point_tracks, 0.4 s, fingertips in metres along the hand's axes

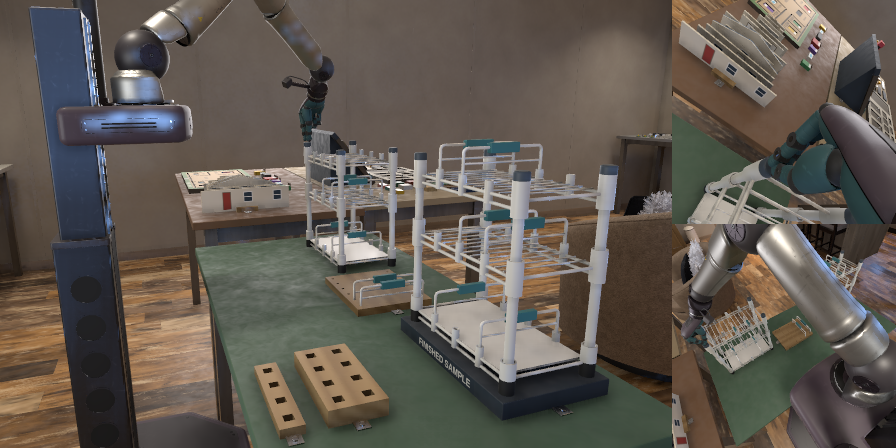R -93 -283 1683, 2 97 23, -35 -21 91, 0, tips 14 40 125, 23 46 124, 6 49 124, -10 40 63, -21 38 54. Base. Camera 481, -1 -97 -23
0: (305.3, 98.1, 1.655)
1: (307.4, 136.2, 1.674)
2: (305.6, 135.9, 1.692)
3 thumb: (0.014, 0.040, 0.125)
4 index: (0.023, 0.046, 0.124)
5 middle: (0.006, 0.049, 0.124)
6 ring: (-0.010, 0.040, 0.063)
7 little: (-0.021, 0.038, 0.054)
base: (0.000, 0.000, 0.000)

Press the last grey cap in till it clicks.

0: (305.4, 102.0, 1.656)
1: (307.5, 140.1, 1.674)
2: (305.6, 139.7, 1.693)
3 thumb: (0.015, 0.043, 0.124)
4 index: (0.022, 0.045, 0.124)
5 middle: (0.006, 0.048, 0.123)
7 little: (-0.021, 0.038, 0.055)
